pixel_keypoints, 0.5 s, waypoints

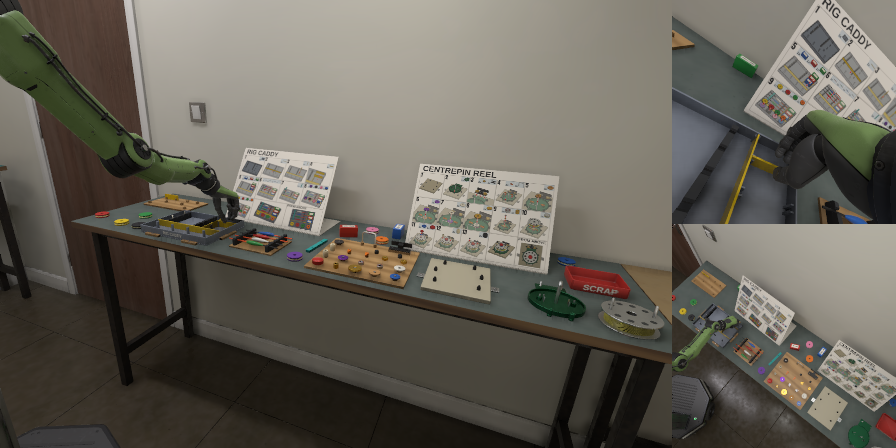R -395 -22 1303, 4 93 37, 52 -33 79, 13, tips 15 33 124, 24 61 125, 7 61 125, -10 40 66. Base. Camera 455, 3 -95 -32

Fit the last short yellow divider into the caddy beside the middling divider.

R404437399405492403417486402t500500500i500501500m500500500r500500500 B500500500
